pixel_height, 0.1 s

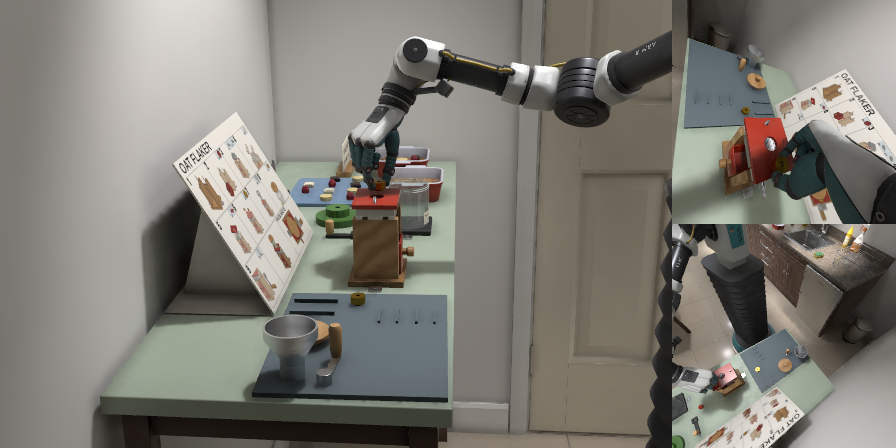R 63 439 1548, 0 100 0, -76 1 -65, 9, tips 14 30 124, 16 64 125, 6 43 73, -10 41 65, -21 39 59. Base. Camera 609, -1 32 95, 100 4 0

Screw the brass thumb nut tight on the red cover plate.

R378180170500544500491t503517495i503484495m500500498r500500498l501500497 B500500500
